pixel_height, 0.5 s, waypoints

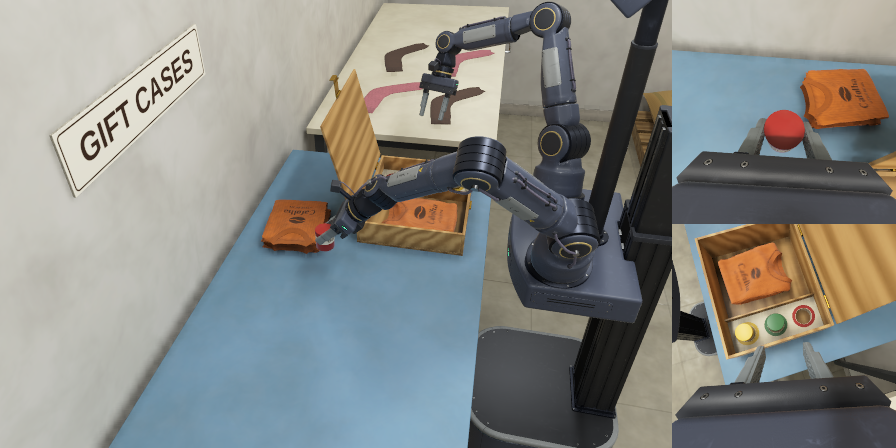R 267 881 1701, -25 89 -38, -88 -5 47, 53. L -76 966 1214, -68 70 21, 29 0 96, 49. Base. Camera 1113, -3 61 79, 100 5 0

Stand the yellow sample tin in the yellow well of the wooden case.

R418099267482509509497 L354219150500515499495
